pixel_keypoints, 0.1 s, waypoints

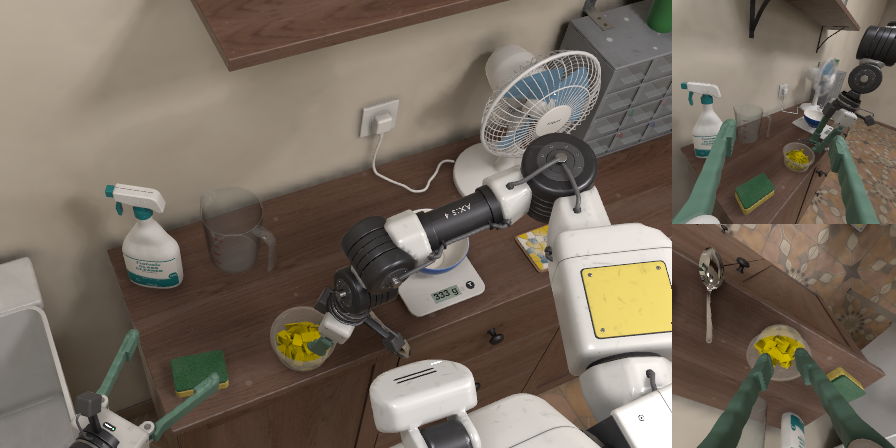R -22 196 1397, -27 43 86, -42 76 -50, 30. L -238 200 1162, 45 -60 66, 88 42 -22, 124. Camera 1349, 7 -60 -80

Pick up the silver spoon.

R530579540531614534511640536 L343810560424749566342695559
